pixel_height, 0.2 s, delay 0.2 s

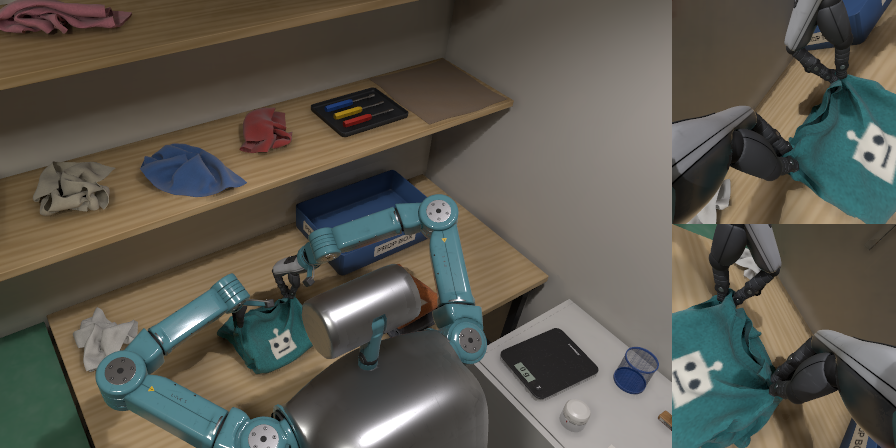R -80 1190 1103, 4 100 -5, -89 6 45, 0, tips 15 38 125, 22 49 125, 6 49 126. L -197 1189 1007, 4 100 -5, 24 -6 -97, 0, tips 16 -38 125, 21 -52 126, 6 -48 125. Base. Camera 1311, 3 65 76, 100 -4 0

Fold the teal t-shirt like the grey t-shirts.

R281293094497500498500t504538480i496476486m499488493 L233319094497500498500t505463481i497526487m499511494
